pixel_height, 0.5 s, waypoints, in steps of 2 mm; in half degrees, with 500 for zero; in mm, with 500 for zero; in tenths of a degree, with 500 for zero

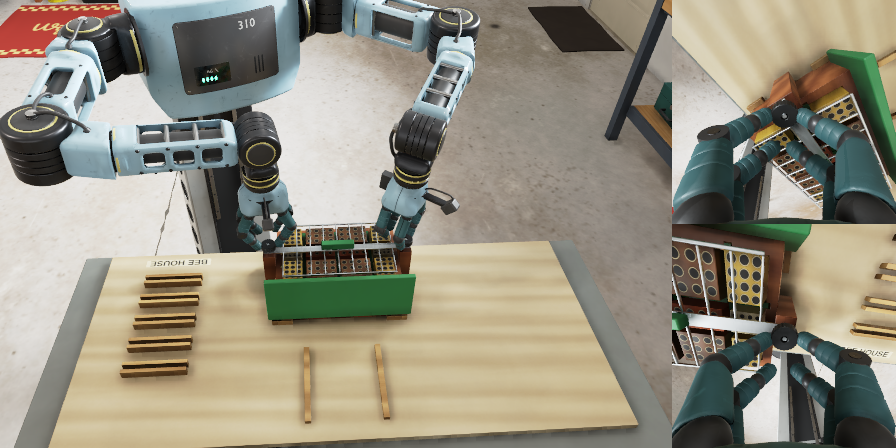R -124 693 733, -2 99 10, -98 0 -21, 21, tips 18 -18 131, 19 19 132, -19 15 131, -19 -16 131. L 113 693 738, -9 99 5, -52 0 -86, 19, tips 19 18 131, 19 -17 131, -19 -11 128, -19 10 128. Base. Camera 1681, 0 67 74, 100 0 0

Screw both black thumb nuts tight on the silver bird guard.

R277237495500639500485t500502500i500497499m500500500r500499500 L406229494500640501485t500494498i501508497m500498501r500502501
